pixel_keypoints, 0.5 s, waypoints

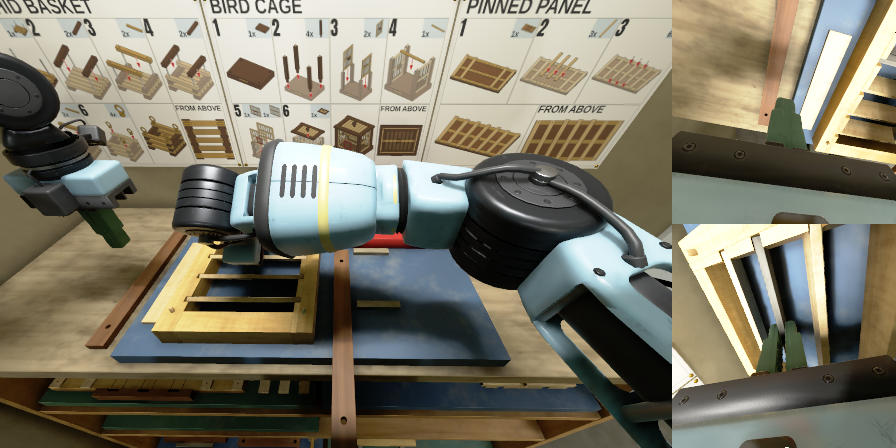R -140 33 480, 1 27 96, 0 96 -27, 6. L -342 23 383, 0 78 63, 100 0 -1, 0. Base. Head -1 40. Camera 385, 0 -77 -64

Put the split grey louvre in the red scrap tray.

R412477365436501398435517401 L228415500 B500500500
